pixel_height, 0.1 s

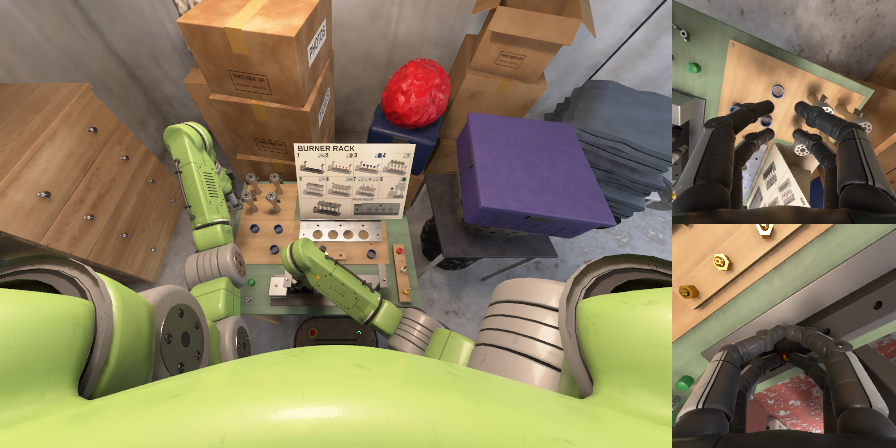R -82 761 181, 0 100 0, 86 0 -50, 0, tips 19 -5 145, 18 8 145, -18 13 145, -18 -12 144. L -340 622 413, 0 100 0, -34 0 94, 22, tips 18 19 146, 18 -19 146, -18 -19 146, -18 19 146. Base. Head 0 62. Camera 811, 0 88 47, 100 0 0

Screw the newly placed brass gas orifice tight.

R311281051500525500500t500503498i500495498m500486493r500513494 L232201189500500500501t500500500i500500500m500500500r500500500 B500500500
